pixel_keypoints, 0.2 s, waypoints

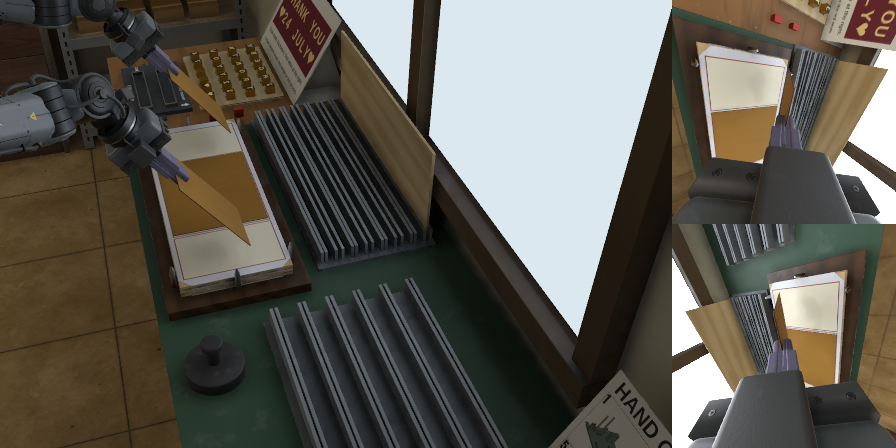R -264 -83 1337, 56 51 66, -77 61 18, 1. L -336 -313 1617, 56 50 66, 77 -62 -18, 1. Base. Camera 1021, 0 -77 -64

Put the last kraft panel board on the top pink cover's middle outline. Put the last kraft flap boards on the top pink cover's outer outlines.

R293376509351427507345436507 L287231508336279506332287506 B500500500
